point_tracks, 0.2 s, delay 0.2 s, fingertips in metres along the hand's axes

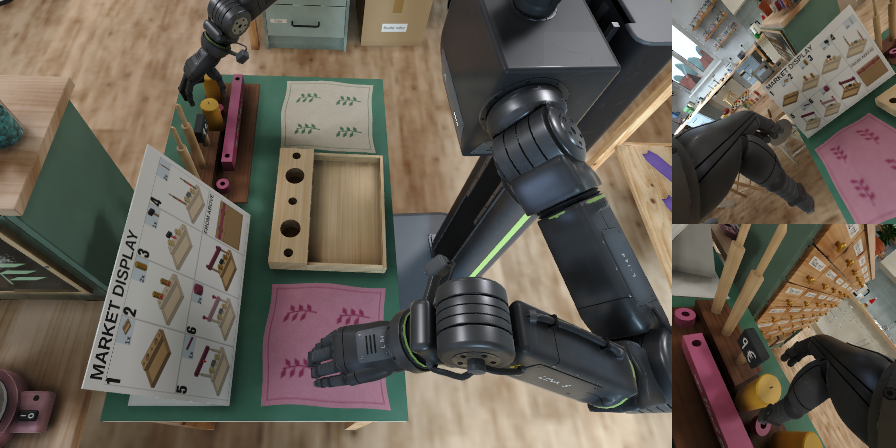R -312 -311 1008, -3 47 88, -89 38 -24, 67, tips 13 0 105, 20 79 106, 5 80 105, -8 34 56, -18 33 50. L 24 168 545, -4 47 88, 100 -4 6, 81, tips 13 10 103, 18 -89 104, 3 -90 105, -11 -90 102, -24 -88 86. Base. Camera 1644, 4 -47 -88
0: (192.6, 52.8, 0.903)
1: (223.2, 88.7, 1.019)
2: (188.4, 99.7, 0.998)
3 thumb: (0.013, 0.000, 0.105)
4 index: (0.020, 0.079, 0.106)
5 middle: (0.005, 0.080, 0.105)
6 ring: (-0.008, 0.034, 0.056)
7 little: (-0.018, 0.033, 0.050)
10: (361.9, 329.4, 0.440)
11: (391.3, 349.8, 0.549)
12: (314.7, 354.1, 0.542)
13 thumb: (0.013, 0.010, 0.103)
14 index: (0.018, -0.089, 0.104)
15 middle: (0.003, -0.090, 0.105)
16 ring: (-0.011, -0.090, 0.102)
17 little: (-0.024, -0.088, 0.086)
base: (0.000, 0.000, 0.000)

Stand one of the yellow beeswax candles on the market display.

0: (191.4, 55.0, 0.910)
1: (221.8, 90.3, 1.027)
2: (186.7, 101.3, 1.005)
3 thumb: (0.013, -0.001, 0.104)
10: (362.3, 329.5, 0.439)
11: (391.6, 349.8, 0.548)
12: (314.9, 354.0, 0.542)
